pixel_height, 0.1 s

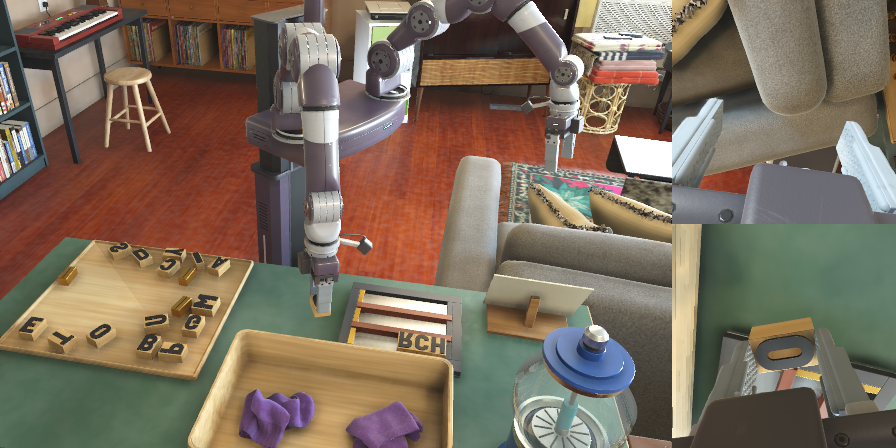R -10 792 948, -1 100 -3, -26 3 96, 49. L 584 637 1326, 12 99 -10, -64 0 -77, 94. Base. Camera 895, 2 54 84, 100 -3 0

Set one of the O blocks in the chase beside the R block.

R349305098498521498491 L558159258500500500500 B500500500
